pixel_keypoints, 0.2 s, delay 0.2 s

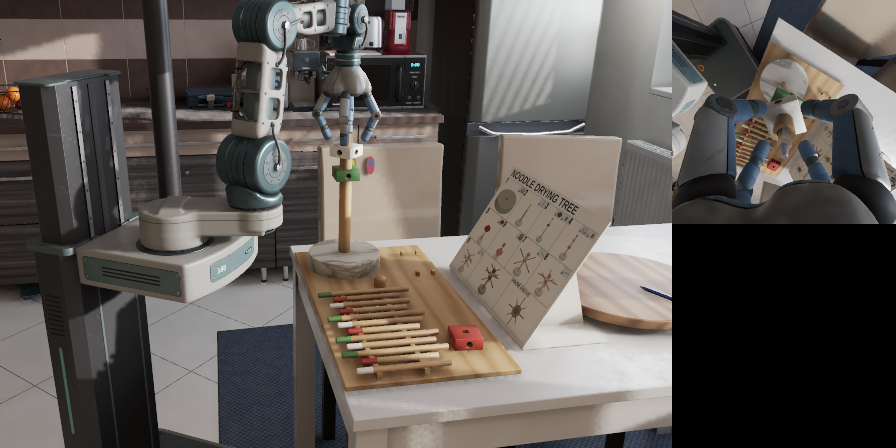R 25 -213 1597, -1 94 34, 99 5 -10, 67, tips 0 -43 157, 43 0 157, 0 43 157, -43 0 157. Base. Camera 1439, 1 -94 -34

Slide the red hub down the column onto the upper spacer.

R510257490490335490529335490t500500500i501500500m500501500r499500500 B500500500
